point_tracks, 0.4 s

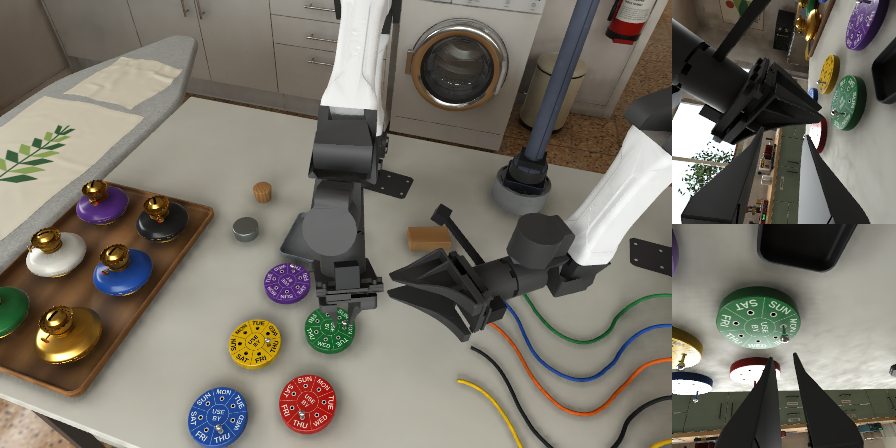R 9 131 643, 5 96 28, 99 -7 8, 18. L 85 83 633, -94 25 -23, 1 70 71, 36. Camera 604, 0 -70 -72
0: (337.6, 235.2, 0.609)
1: (327.9, 317.3, 0.641)
2: (354.6, 314.9, 0.644)
10: (471.3, 259.6, 0.661)
11: (394.6, 294.8, 0.654)
12: (398.0, 270.0, 0.613)

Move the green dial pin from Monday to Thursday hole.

0: (340.7, 232.3, 0.615)
1: (330.9, 313.7, 0.647)
2: (357.4, 311.4, 0.650)
10: (471.4, 255.9, 0.667)
11: (396.3, 292.2, 0.656)
12: (399.9, 267.2, 0.617)
